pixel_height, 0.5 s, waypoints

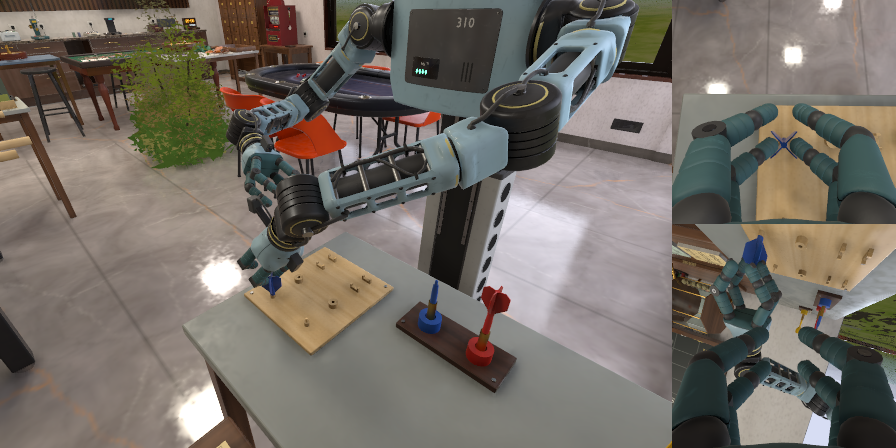R -119 321 631, 45 36 -81, 77 30 56, 25, tips 19 -21 131, 19 21 131, -19 21 131, -19 -21 131. L -138 415 513, -40 82 41, 71 0 70, 12, tips 19 15 130, 19 -13 129, -19 -13 129, -19 14 129. Base. Camera 487, -1 53 85, 100 2 0

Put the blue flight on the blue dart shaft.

R279193166499500501499t500499500i500500500m500500500r500500500 L265272060499499500512t500505502i500493502m500493502r500506502 B500500500
